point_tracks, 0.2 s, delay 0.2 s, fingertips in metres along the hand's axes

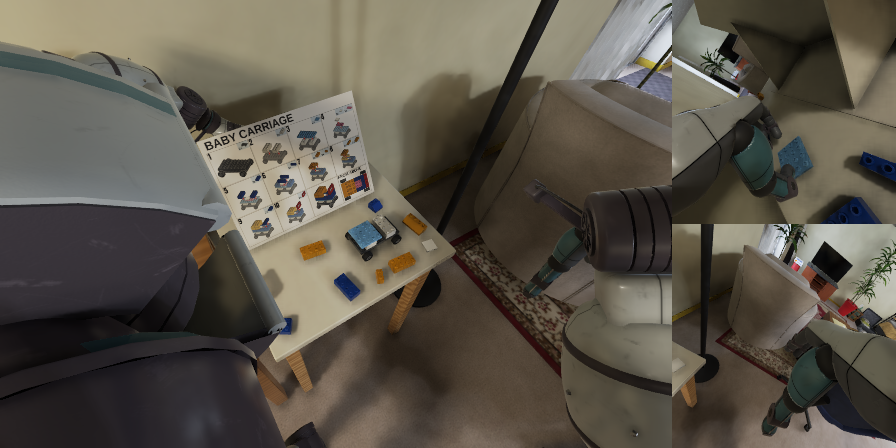R 380 75 510, 0 60 80, 85 -42 31, 119, tips 21 -14 152, 30 130 154, 6 130 155. L -277 -211 994, 0 38 93, -99 10 -4, 34, tips 24 -21 138, 23 -96 140, 8 -54 93. Base. Head 58 53. Camera 1453, 0 -60 -80
0: (612.1, 225.2, 0.414)
1: (533.2, 287.2, 0.488)
2: (584.3, 249.0, 0.532)
3 thumb: (0.021, -0.014, 0.152)
4 index: (0.030, 0.130, 0.154)
5 middle: (0.006, 0.130, 0.155)
10: (240.1, 135.1, 0.883)
11: (242.7, 159.6, 0.993)
12: (259.0, 158.0, 0.995)
13 thumb: (0.024, -0.021, 0.138)
14 index: (0.023, -0.096, 0.140)
15 middle: (0.008, -0.054, 0.093)
base: (0.000, 0.000, 0.000)
head: (1.021, 0.930)

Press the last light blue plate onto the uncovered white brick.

0: (612.1, 225.1, 0.414)
1: (533.2, 287.1, 0.488)
2: (584.3, 248.9, 0.532)
10: (239.9, 138.9, 0.900)
11: (242.5, 162.5, 1.010)
12: (258.6, 161.0, 1.012)
13 thumb: (0.023, -0.021, 0.139)
